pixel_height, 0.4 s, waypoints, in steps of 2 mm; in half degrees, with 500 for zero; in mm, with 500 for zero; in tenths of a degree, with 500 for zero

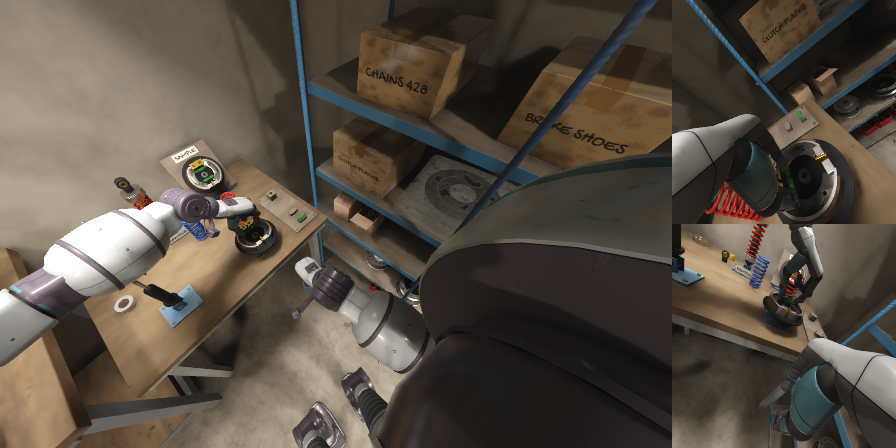R -87 740 272, -1 100 1, -51 -1 86, 19, tips 21 30 153, 23 85 155, 9 54 93. L -318 672 464, -5 100 5, -62 1 -78, 22, tips 21 -28 153, 22 -86 155, 9 -54 85. Base. Camera 1507, 0 82 57, 100 0 0

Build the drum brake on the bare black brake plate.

R309283383500500500501t500500500i501500500m500500500 L246221434500474498496t500498500i500501500m500500507 B500500500
